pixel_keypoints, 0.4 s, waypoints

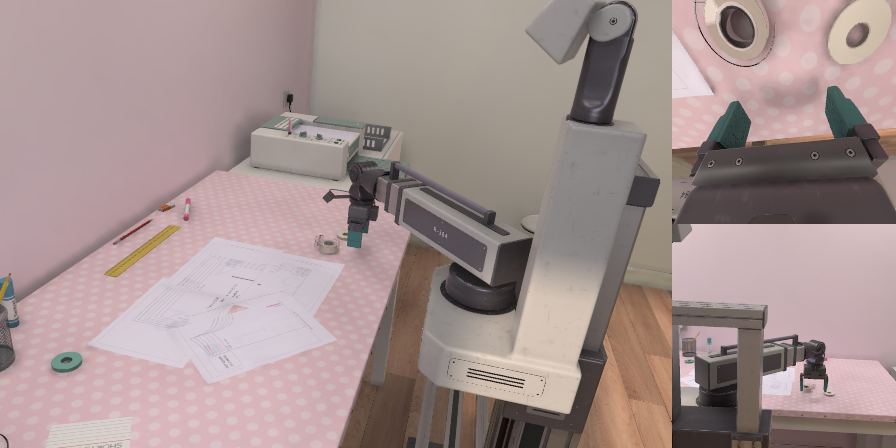R 62 32 1617, -8 91 40, 23 -37 90, 94. Camera 724, 8 -91 -40

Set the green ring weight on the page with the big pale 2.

R489473440482546445491523439
